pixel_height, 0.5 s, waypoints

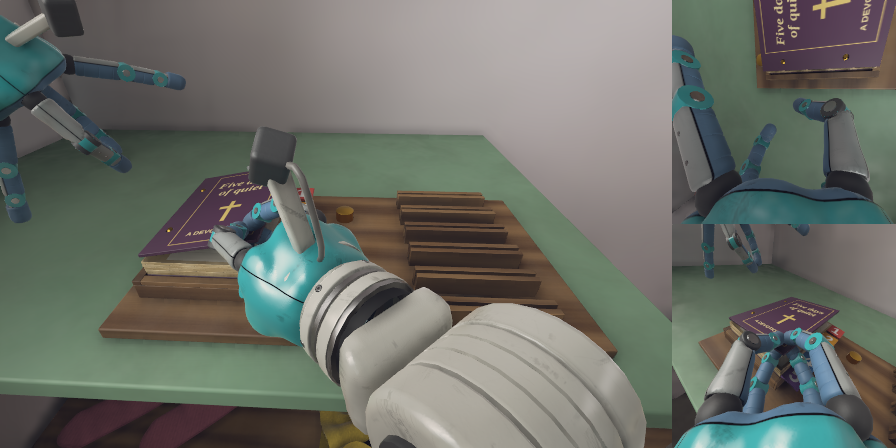R -72 158 223, -60 16 78, 71 56 43, 2, tips 0 -8 122, 7 0 123, 0 8 122, -7 0 123. L -225 122 312, 38 86 34, 62 3 -78, 31, tips 0 23 123, 96 0 108, 0 -22 123, -96 0 108. Base. Head 12 34. Camera 234, 0 55 83, 100 0 0

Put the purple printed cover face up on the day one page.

R249231077500500500504t500497500i502500500m500502500r497500500 L117149115493492504501t500500500i501500500m500500500r499500500 B500500500
